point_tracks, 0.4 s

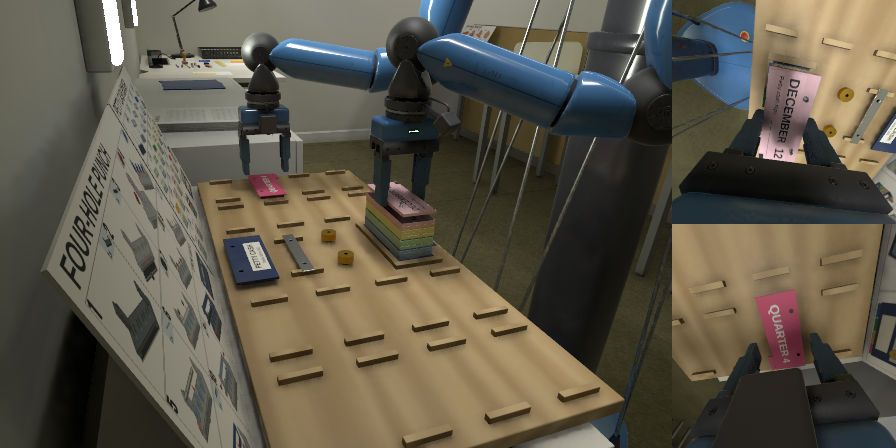R -147 -121 998, -2 91 41, -94 11 -31, 71. L 102 -47 763, -3 91 41, -94 12 -32, 55. Base. Camera 372, 3 -91 -41
0: (262.5, 107.2, 0.949)
1: (285.8, 163.6, 1.013)
2: (242.8, 167.0, 0.984)
10: (405.4, 118.2, 0.713)
11: (377.4, 195.7, 0.751)
12: (419.6, 191.1, 0.775)
base: (0.000, 0.000, 0.000)

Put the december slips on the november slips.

0: (263.2, 121.0, 0.960)
1: (286.2, 176.0, 1.023)
2: (243.6, 179.6, 0.995)
10: (404.9, 122.3, 0.716)
11: (378.7, 199.2, 0.754)
12: (417.4, 194.9, 0.776)
